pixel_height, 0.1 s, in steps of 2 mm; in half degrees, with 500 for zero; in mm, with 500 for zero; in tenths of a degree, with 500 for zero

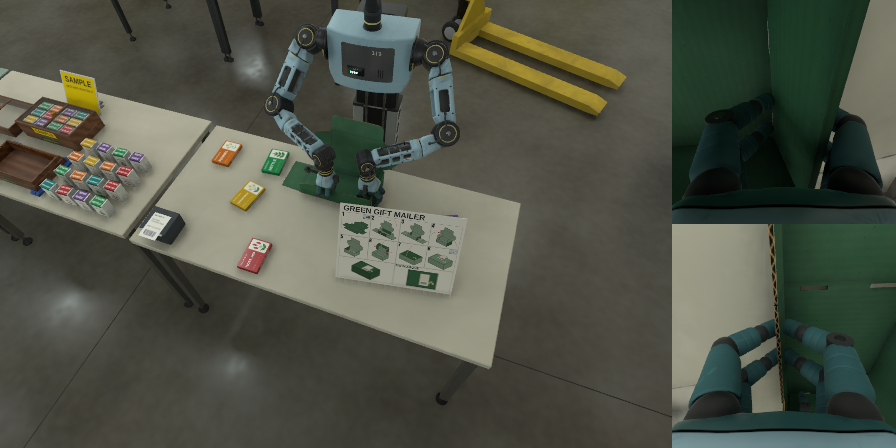R -92 1341 1057, 0 100 0, 39 0 92, 0, tips 19 -8 127, 19 4 126, -19 5 126, -19 -7 127. L 87 1365 1038, 13 99 -5, 92 -14 -36, 24, tips 18 23 131, 19 -18 131, -19 -20 131, -19 23 131. Base. Camera 2190, -4 83 56, 100 4 0

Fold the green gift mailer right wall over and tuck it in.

R327193420501500500500t500515493i500479486m500478486r500525484 L371199412500500500481t500489496i500514494m500518494r500485495 B500500500
